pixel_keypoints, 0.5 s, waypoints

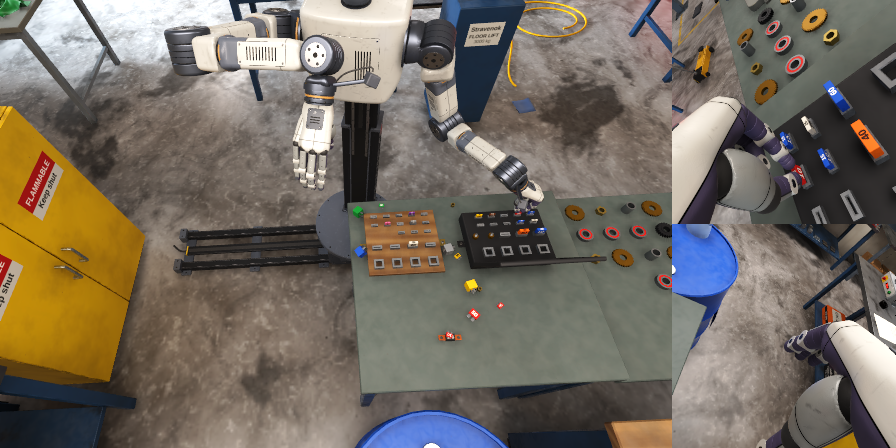R -26 -133 819, 4 50 86, -22 85 -48, 96, tips 15 -12 123, 21 106 124, 4 106 125, -13 107 122, -28 104 102. L 618 -48 1224, 4 50 86, -100 5 2, 0, tips 15 -38 124, 16 -56 125, 6 -43 74, -10 -40 66, -21 -40 59. Base. Camera 2019, -4 -50 -86

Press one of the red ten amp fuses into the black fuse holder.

R483352499493382499481442499 L695452517675481516681482517t501486495i502514495m500500497r500500497l501500498 B500500500
